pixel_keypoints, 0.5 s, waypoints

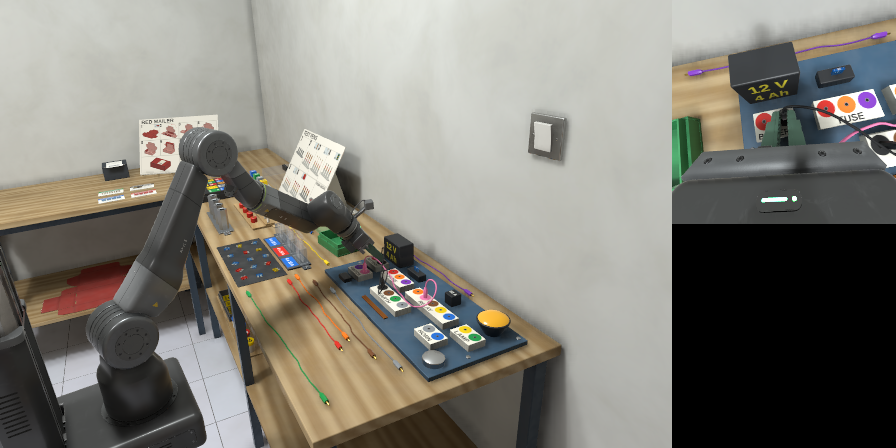R 123 92 1412, 66 60 45, 29 35 -89, 10. Base. Camera 1483, -6 -92 -38

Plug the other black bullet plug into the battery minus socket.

R516510501540546498542550504 B500500500
